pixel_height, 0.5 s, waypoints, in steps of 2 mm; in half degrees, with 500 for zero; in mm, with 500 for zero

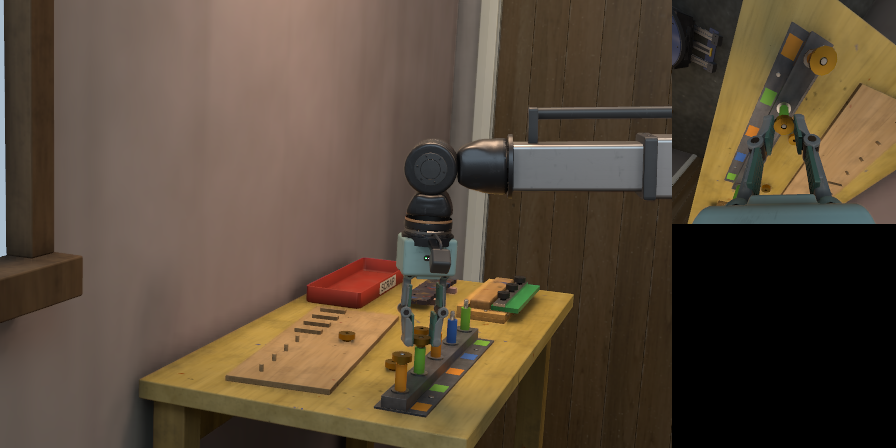R 132 368 1324, 0 100 0, -99 0 -13, 24. Camera 1220, 1 17 99, 100 -4 0

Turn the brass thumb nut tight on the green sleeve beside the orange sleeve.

R420332426500651499489
